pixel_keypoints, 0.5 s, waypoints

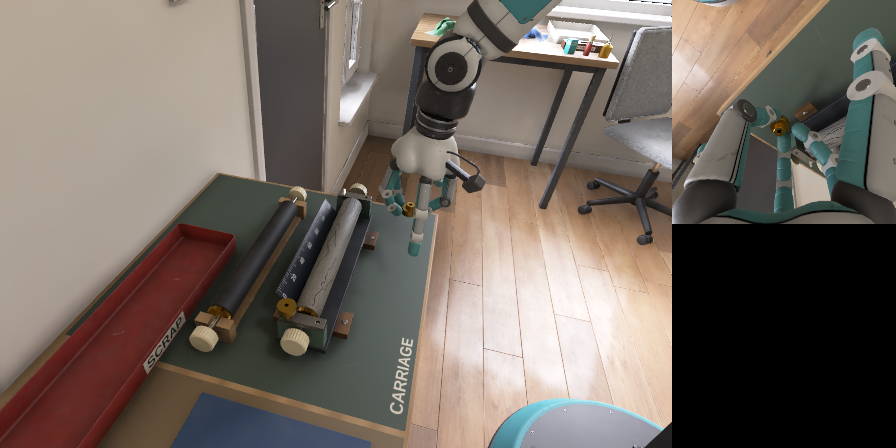R 123 -27 713, -14 75 65, -92 -34 19, 23, tips 0 -20 146, 102 -33 138, 11 15 146, -11 16 146, -102 -33 138. Base. Camera 495, 4 -79 -61

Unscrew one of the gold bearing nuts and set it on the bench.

R605398527577484530561463533t500502499i500500500m501501500r502498499l499500500 B500500500
